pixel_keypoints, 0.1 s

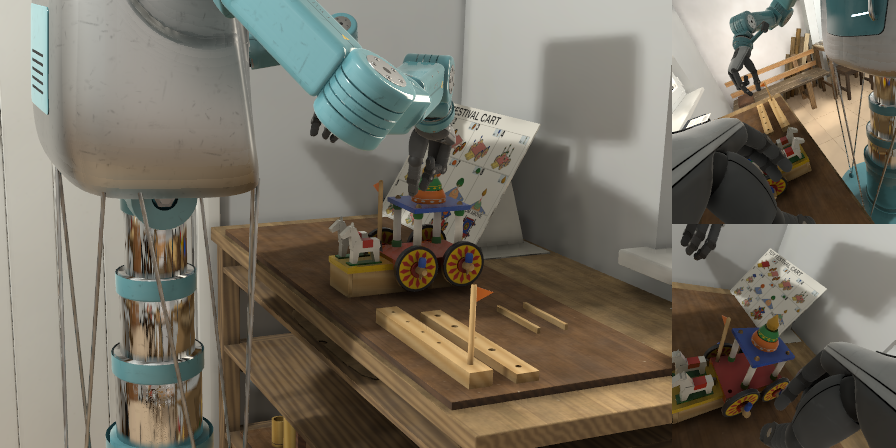R 130 -61 1667, -23 89 40, 55 -22 81, 9, tips 15 30 124, 15 64 125, 6 44 74. L -26 -175 2014, -35 94 2, -43 -18 88, 50, tips 15 -14 124, 21 -79 125, 4 -79 125. Base. Camera 1307, 2 -97 -23

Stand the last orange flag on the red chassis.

R614339472589454467596447472t500500500i500500500m500500500 L508271500478357500493363500t500500500i500500500m500500500 B500500500
